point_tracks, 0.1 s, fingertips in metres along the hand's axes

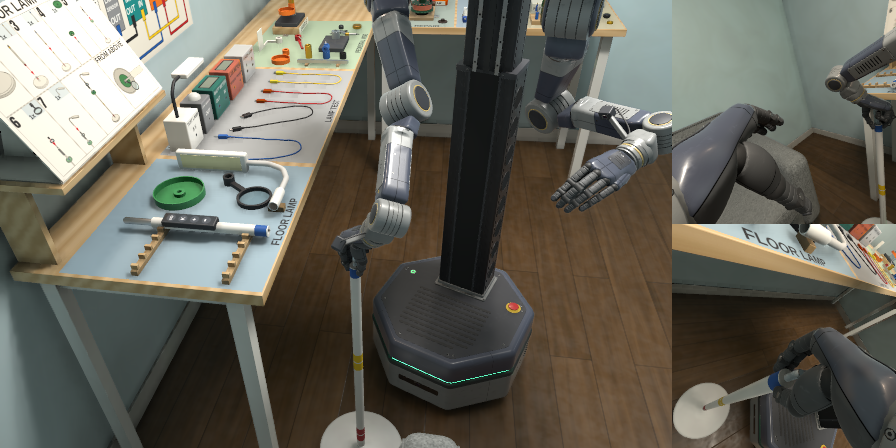R 42 102 1280, 4 80 60, -51 -50 70, 16, tips 11 32 123, 24 61 124, 8 65 125, -10 43 56, -22 42 51. L 463 -51 1131, -60 68 42, 56 -3 83, 96, tips 15 12 123, 21 -106 124, 4 -106 125, -13 -107 122, -28 -104 102. Base. Camera 1604, -5 -80 -60
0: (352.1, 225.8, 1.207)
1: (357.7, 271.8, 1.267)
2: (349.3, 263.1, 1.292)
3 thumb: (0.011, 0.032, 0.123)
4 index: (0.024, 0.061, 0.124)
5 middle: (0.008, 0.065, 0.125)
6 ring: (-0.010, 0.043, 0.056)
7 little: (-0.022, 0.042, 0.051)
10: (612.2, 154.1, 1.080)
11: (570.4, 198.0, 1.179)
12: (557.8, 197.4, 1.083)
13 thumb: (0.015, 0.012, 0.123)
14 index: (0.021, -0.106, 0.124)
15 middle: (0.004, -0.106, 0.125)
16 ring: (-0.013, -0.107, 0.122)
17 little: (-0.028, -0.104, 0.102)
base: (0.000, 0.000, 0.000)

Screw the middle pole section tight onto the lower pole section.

0: (352.9, 226.0, 1.206)
1: (356.9, 270.4, 1.271)
2: (351.9, 265.2, 1.286)
3 thumb: (0.014, 0.041, 0.121)
4 index: (0.023, 0.057, 0.123)
5 middle: (0.007, 0.059, 0.123)
6 ring: (-0.010, 0.044, 0.055)
7 little: (-0.021, 0.042, 0.051)
10: (612.4, 154.1, 1.080)
11: (570.7, 198.1, 1.179)
12: (558.0, 197.5, 1.083)
